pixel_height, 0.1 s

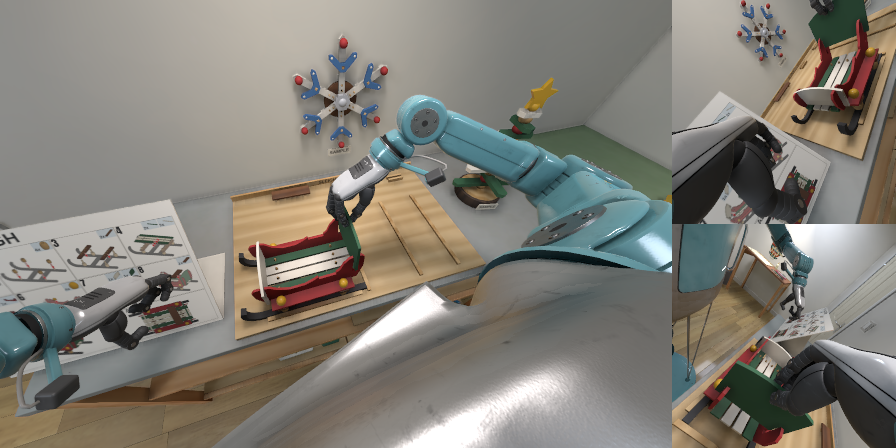R 26 366 301, -6 100 -5, -96 -7 -26, 1, tips 15 39 124, 23 54 126, 6 55 125. L -328 428 122, 1 100 0, -18 0 -98, 27, tips 16 -18 107, 16 -76 108, 6 -43 74. Base. Head -35 52. Camera 594, 0 79 62, 100 0 0

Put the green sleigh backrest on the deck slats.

R347219223500500500499t503518493i498490496m499493496 Lt500500501i499500500m500500500 B500500500
